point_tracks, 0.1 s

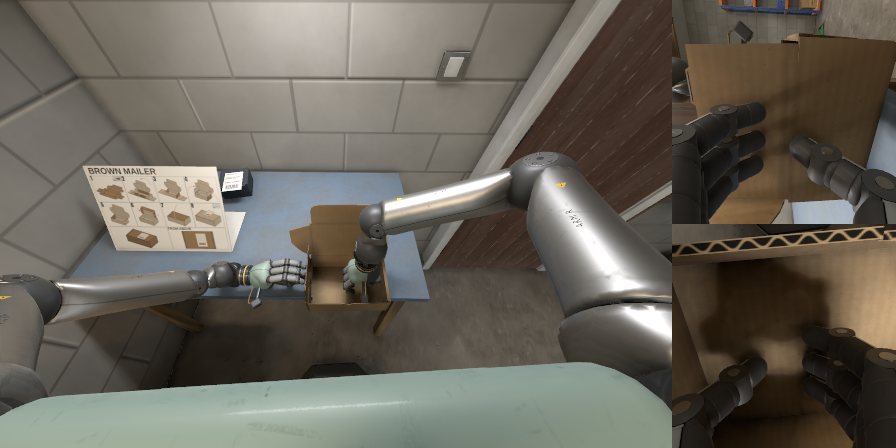R 75 192 721, -3 59 81, -100 -1 -3, 27, tips 0 -22 144, 23 22 147, 0 22 147, -23 21 147. L -102 159 670, 100 5 5, -6 58 81, 18, tips 0 14 139, 23 -22 144, 0 -22 144, -23 -23 144. Base. Head -3 52. Camera 707, 0 -62 -79
0: (363.5, 266.9, 0.623)
1: (365.7, 282.8, 0.721)
2: (351.2, 282.8, 0.720)
3: (0.000, -0.022, 0.144)
4: (0.023, 0.022, 0.147)
5: (0.000, 0.022, 0.147)
6: (-0.023, 0.021, 0.147)
10: (260.1, 274.8, 0.664)
11: (301.1, 278.6, 0.685)
12: (300.4, 273.7, 0.654)
13: (0.000, 0.014, 0.139)
14: (0.023, -0.022, 0.144)
15: (0.000, -0.022, 0.144)
16: (-0.023, -0.023, 0.144)
base: (0.000, 0.000, 0.000)
head: (-0.054, 0.906)

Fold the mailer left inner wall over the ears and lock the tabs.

0: (364.0, 270.3, 0.635)
1: (368.2, 285.0, 0.733)
2: (350.4, 285.0, 0.732)
3: (0.000, -0.034, 0.147)
4: (0.023, 0.040, 0.151)
6: (-0.023, 0.022, 0.147)
10: (261.7, 273.7, 0.657)
11: (301.8, 281.2, 0.702)
12: (303.7, 273.0, 0.651)
13: (0.000, 0.030, 0.145)
14: (0.023, -0.029, 0.146)
15: (0.000, -0.029, 0.146)
16: (-0.023, -0.030, 0.147)
head: (-0.057, 0.904)
